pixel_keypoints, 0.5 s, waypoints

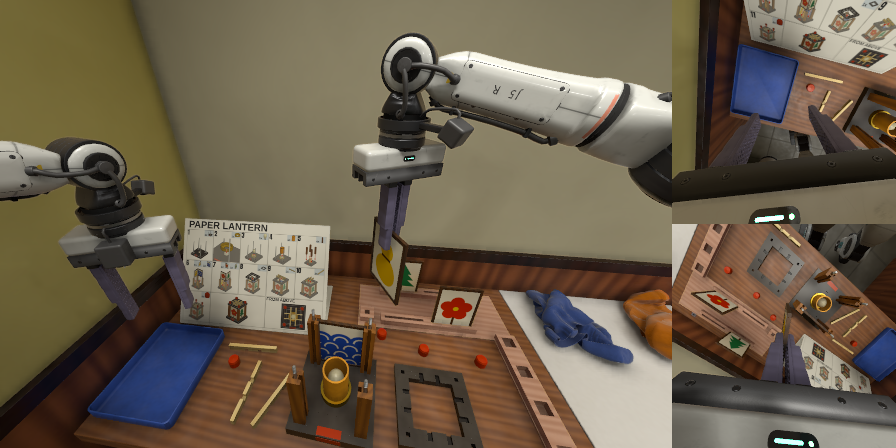R 93 29 430, 0 86 51, -93 19 -31, 5. L -320 147 441, 0 87 50, 96 -14 24, 80. Base. Camera 1374, 0 -87 -50

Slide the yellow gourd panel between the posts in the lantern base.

R470483309481590323469587349 L297539500 B500500500
